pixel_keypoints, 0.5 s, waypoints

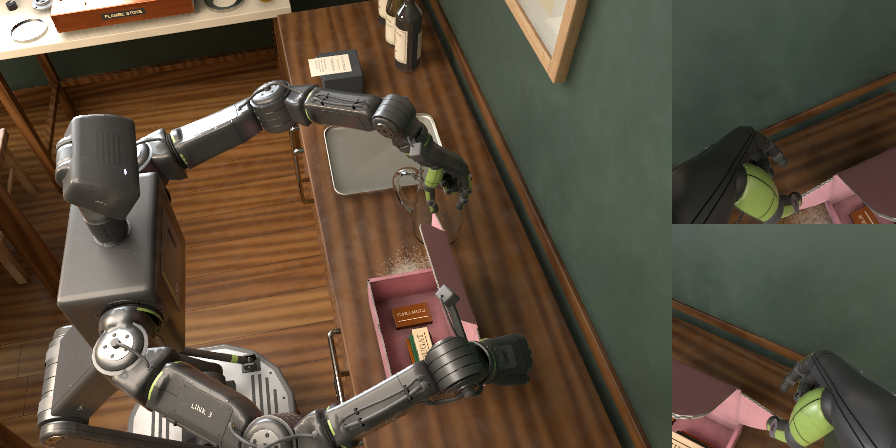R 265 222 1082, 1 30 95, 98 -18 5, 21, tips 15 21 124, 15 72 126, 6 43 74, -10 40 66, -22 39 60. L 222 -38 1278, 5 84 54, -99 13 -10, 21, tips 15 -22 125, 15 -73 126, 7 -43 75, -10 -40 66, -21 -39 59. Base. Camera 1243, -6 -60 -80

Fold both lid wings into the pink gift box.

R669672520t501500500i500502500m500500501r500500500l501499500 L603405499593487500616481499t500500500i500500500m500500500r500500499l500500500 B500500500
